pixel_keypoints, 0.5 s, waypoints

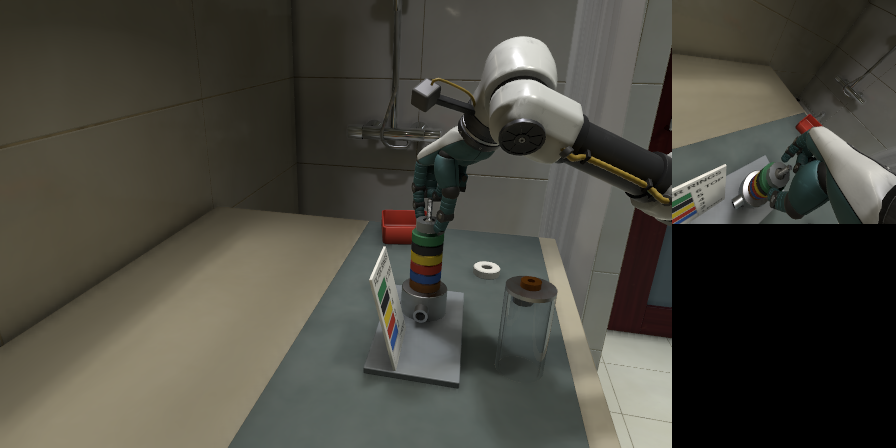R 131 -9 688, -11 94 32, -32 -33 89, 25, tips 15 19 124, 15 75 126, 6 44 73, -10 40 64, -22 40 58. Base. Camera 410, -1 -93 -37

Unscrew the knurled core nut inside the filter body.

R609364480587498496596481500t499500500i500499500m500500501r500500503l501499501
